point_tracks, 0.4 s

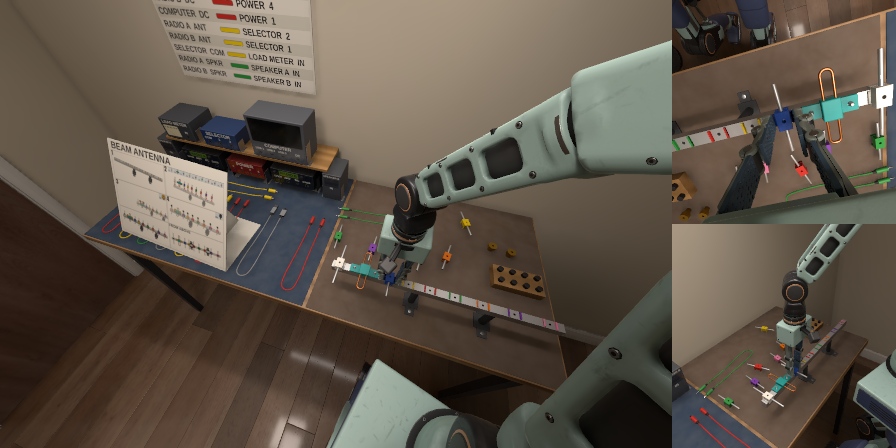R 136 124 617, 0 62 79, -95 -24 19, 28. Head 33 52. Camera 675, 0 -62 -78
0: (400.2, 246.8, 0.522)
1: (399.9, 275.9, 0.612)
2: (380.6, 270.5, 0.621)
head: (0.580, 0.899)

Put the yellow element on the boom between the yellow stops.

0: (401.8, 243.2, 0.514)
1: (401.1, 273.3, 0.604)
2: (381.9, 268.0, 0.612)
head: (0.577, 0.899)
